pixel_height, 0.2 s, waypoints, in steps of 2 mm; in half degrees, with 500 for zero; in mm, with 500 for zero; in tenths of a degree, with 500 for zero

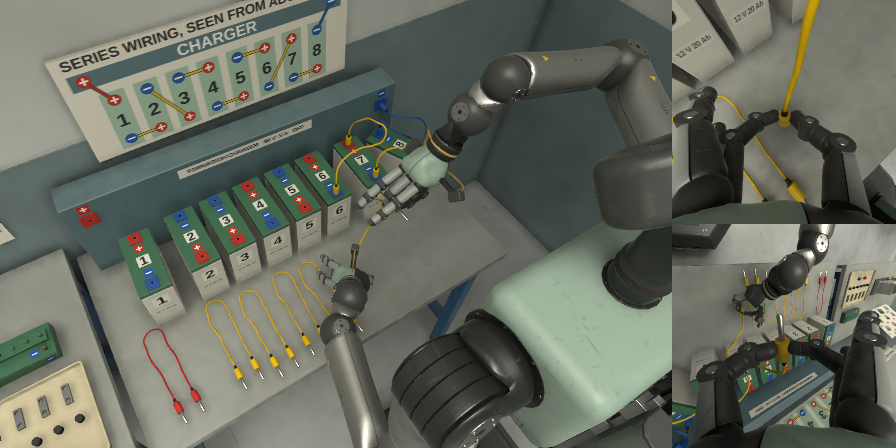R 133 768 573, -48 84 -25, -69 -54 -49, 9, tips 0 -15 128, 23 87 141, 0 11 130, -23 77 145. L 67 1105 617, 7 73 68, 98 7 -18, 9, tips 0 15 144, 23 -80 144, 0 -12 145, -23 -80 145. Base. Camera 1918, 2 82 57, 100 -2 0

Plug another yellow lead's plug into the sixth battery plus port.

R392206565505490515491t500508496i500502499m500486491r500500500 L349264425501498500491t500480490i500501500m500530483r500501501 B500500500
